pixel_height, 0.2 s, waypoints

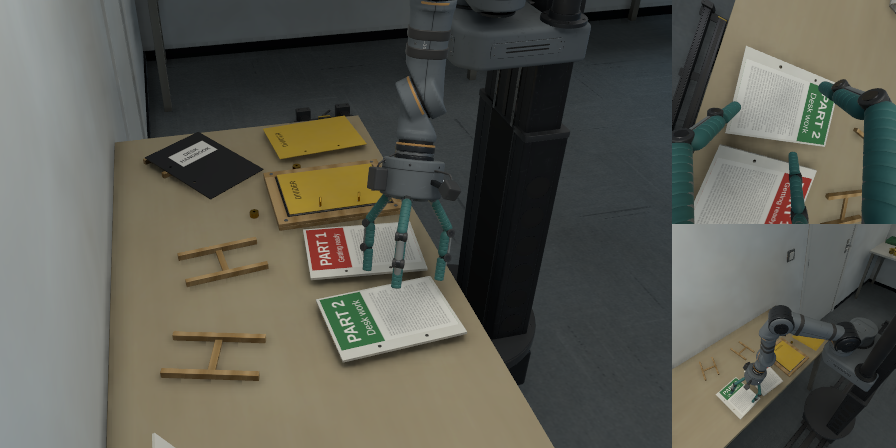R 106 750 905, -10 88 -46, -19 -47 -86, 126. Base. Camera 814, 0 58 82, 100 0 0

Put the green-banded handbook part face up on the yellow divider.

R400284051500500500500
